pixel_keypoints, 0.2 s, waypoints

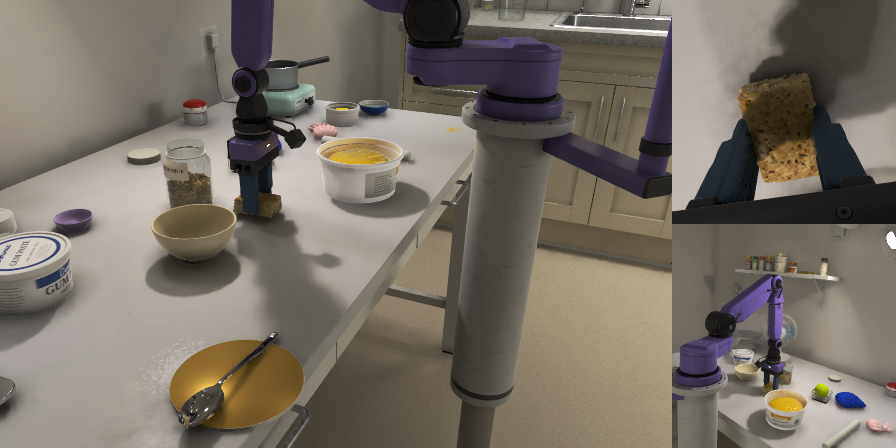R -142 -42 1095, 0 90 43, -34 41 -85, 43. Camera 462, 0 -90 -43

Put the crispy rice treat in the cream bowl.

R417347489427436487414453491
